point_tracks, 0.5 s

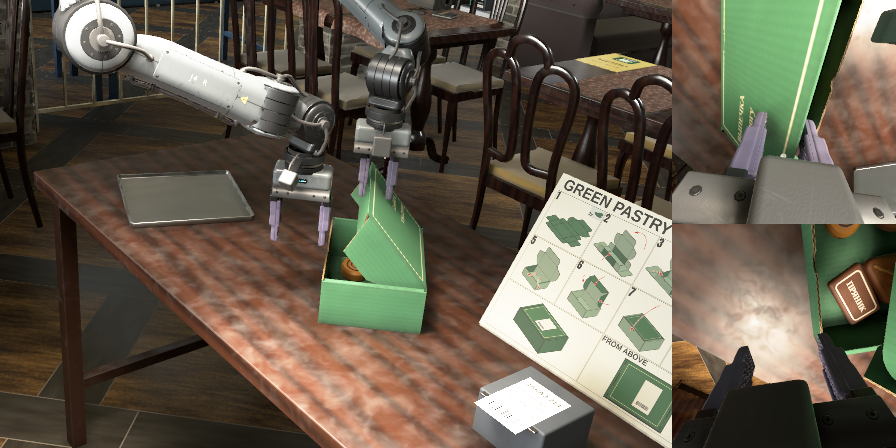R -63 17 1417, -9 90 42, 99 11 -2, 70. L 72 -62 1494, -10 90 42, -99 -11 2, 37. Base. Camera 1545, 9 -90 -43
0: (302.9, 167.2, 1.366)
1: (271.5, 229.8, 1.418)
2: (324.1, 235.6, 1.416)
10: (382.9, 124.8, 1.444)
11: (359.2, 186.6, 1.495)
12: (390.7, 190.1, 1.494)
base: (0.000, 0.000, 0.000)

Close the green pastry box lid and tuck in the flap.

0: (302.8, 167.4, 1.366)
1: (271.3, 229.9, 1.418)
2: (323.8, 235.8, 1.416)
10: (382.2, 125.2, 1.444)
11: (355.9, 186.6, 1.495)
12: (392.4, 190.8, 1.494)
